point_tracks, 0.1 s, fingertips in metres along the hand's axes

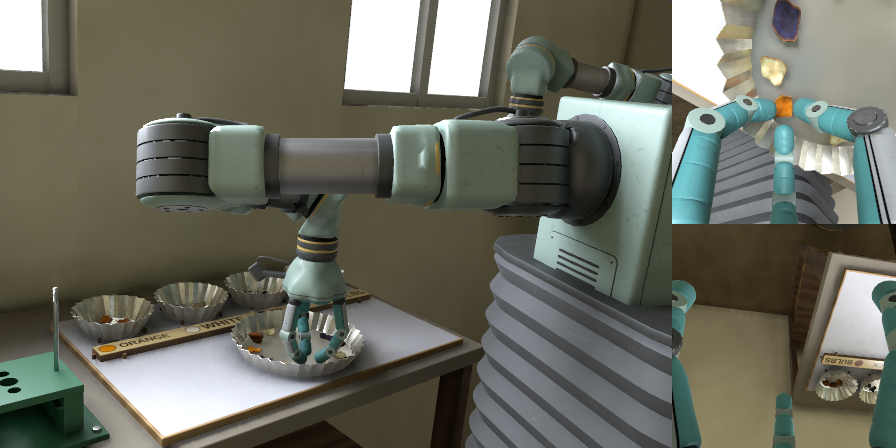R 326 -53 1206, -9 97 24, -94 -1 -33, 142, tips 0 -82 147, 71 41 147, -71 41 147. L -40 194 980, -8 98 20, -32 -21 92, 17, tips 0 18 145, 14 -8 145, -14 -8 145. Base. Camera 468, 9 -97 -24
0: (521.3, 129.1, 1.178)
1: (547.6, 195.0, 1.233)
2: (472.8, 193.2, 1.179)
3 thumb: (0.000, -0.082, 0.147)
4 index: (0.071, 0.041, 0.147)
5 middle: (-0.071, 0.041, 0.147)
10: (314.1, 275.1, 0.956)
11: (304.9, 347.1, 0.997)
12: (311.8, 356.8, 0.963)
13 thumb: (0.000, 0.018, 0.145)
14 index: (0.014, -0.008, 0.145)
15 middle: (-0.014, -0.008, 0.145)
base: (0.000, 0.000, 0.000)

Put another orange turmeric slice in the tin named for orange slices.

0: (521.5, 129.1, 1.178)
1: (547.8, 195.0, 1.233)
2: (473.0, 193.1, 1.179)
10: (313.4, 283.1, 0.959)
11: (303.8, 353.8, 1.002)
12: (311.6, 365.2, 0.963)
13 thumb: (0.000, 0.019, 0.147)
14 index: (0.016, -0.009, 0.146)
15 middle: (-0.017, -0.009, 0.146)
base: (0.000, 0.000, -0.001)
